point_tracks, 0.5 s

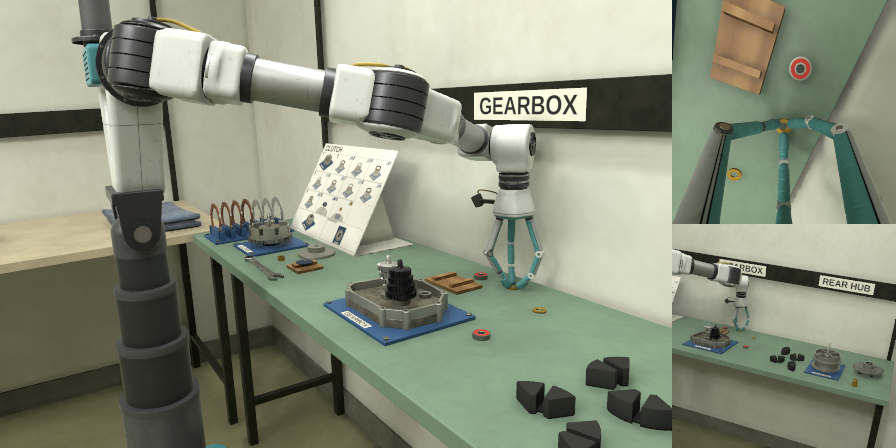R 372 123 1183, 6 97 23, 95 -13 28, 13, tips 0 -12 198, 11 6 199, -12 7 199. Base. Camera 416, -6 -97 -22
0: (512.4, 226.3, 1.155)
1: (505.0, 282.8, 1.178)
2: (518.5, 280.3, 1.187)
3: (0.000, -0.012, 0.198)
4: (0.011, 0.006, 0.199)
5: (-0.012, 0.007, 0.199)
base: (0.000, 0.000, 0.000)

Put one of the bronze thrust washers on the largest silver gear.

0: (509.5, 206.5, 1.143)
1: (507.1, 263.3, 1.170)
2: (515.2, 261.4, 1.175)
3: (0.000, -0.007, 0.197)
4: (0.004, 0.002, 0.196)
5: (-0.004, 0.003, 0.196)
